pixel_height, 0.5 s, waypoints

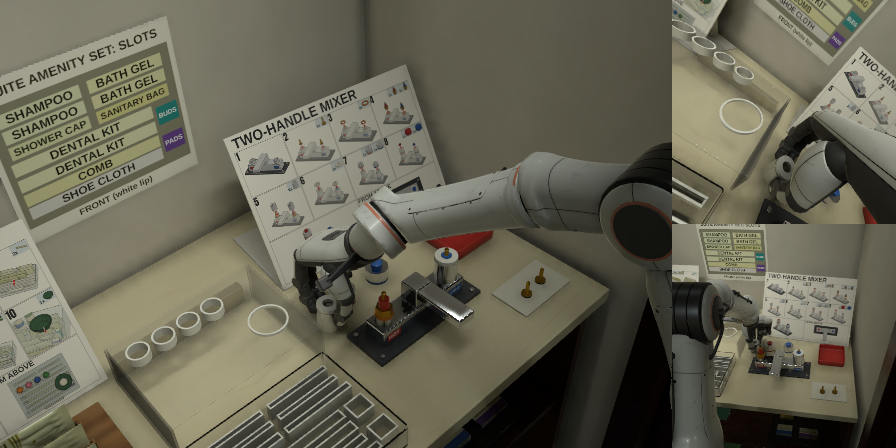R -65 920 877, 0 100 -1, -66 1 75, 35, tips 21 37 176, 33 92 178, 9 93 178, -14 61 80, -31 59 72. Base. Camera 964, -4 64 77, 100 6 0

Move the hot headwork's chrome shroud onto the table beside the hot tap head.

R327309040500500500485t501517496i499493498m500491497r500500500l501499500
